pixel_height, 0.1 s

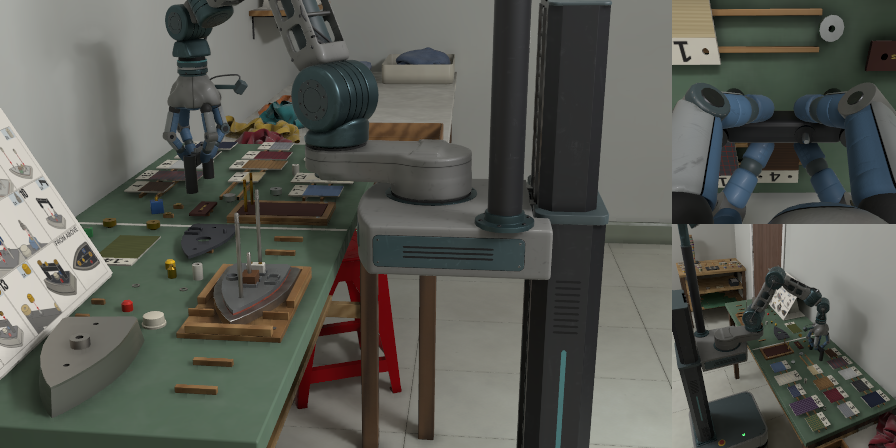R -289 405 1756, 0 100 0, -81 0 -59, 32, tips 0 -25 156, 25 0 157, 0 26 157, -26 0 157. Base. Camera 493, -1 31 95, 100 2 0

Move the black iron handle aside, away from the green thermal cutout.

R197152087501500501485t500513494i481500490m500480490r520500490 B500500500
